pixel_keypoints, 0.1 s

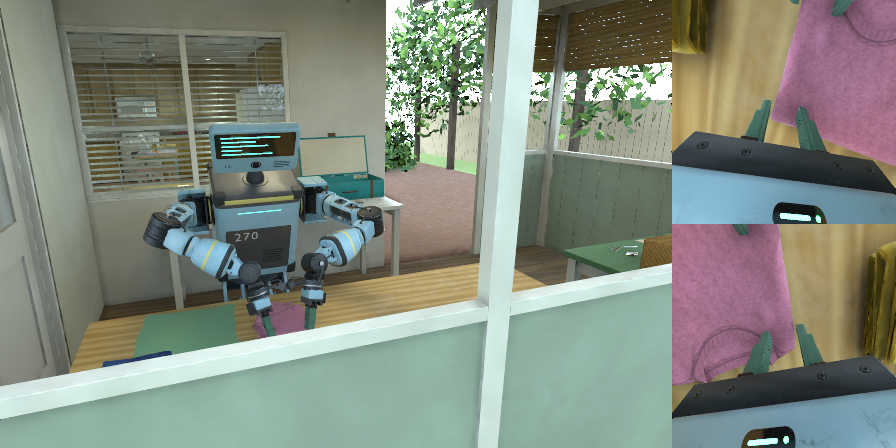R -211 353 1428, 31 95 4, 32 -6 -95, 35. L -88 337 1463, -7 99 -9, -32 7 95, 36. Base. Camera 1547, -2 -96 -26

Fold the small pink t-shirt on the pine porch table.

R423611495434661495437665494 L475597495471650495476654495 B500500500
